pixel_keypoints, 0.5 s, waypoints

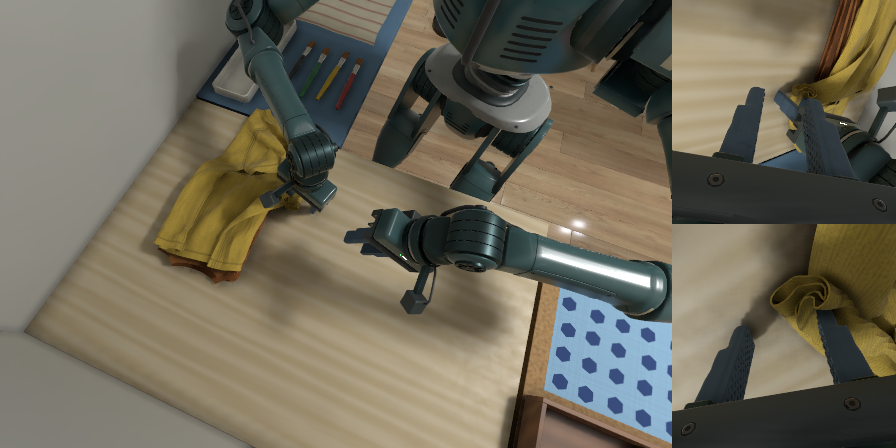R -70 -53 735, -15 27 95, -77 -64 6, 50. L 40 32 568, -60 6 80, -71 -51 -49, 31. Base. Camera 684, 1 -38 -93

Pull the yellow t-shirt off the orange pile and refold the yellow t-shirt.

R476431500483478500459449500 L579525500 B500500500
